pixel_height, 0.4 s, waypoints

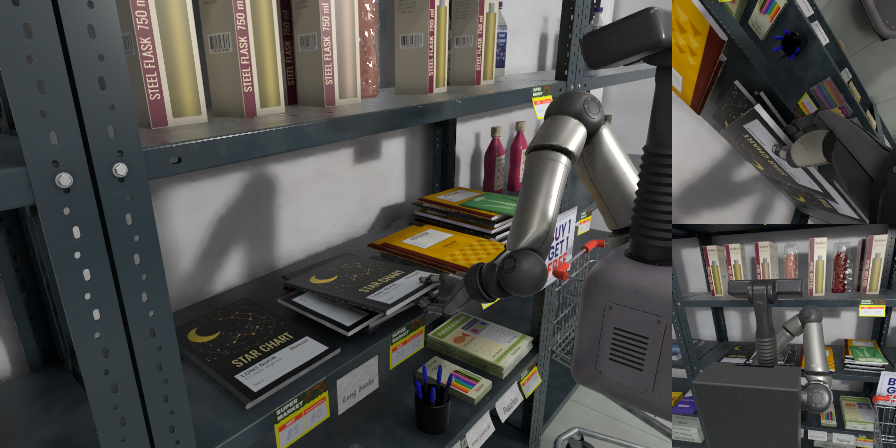R 143 386 784, -70 -12 71, -8 99 9, 4, tips 13 40 102, 16 56 105, 3 57 105, -11 56 102. Base. Camera 459, -2 32 95, 100 5 0

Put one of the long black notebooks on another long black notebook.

R424257120509500510496t504527482i500481493m500491497r501497499
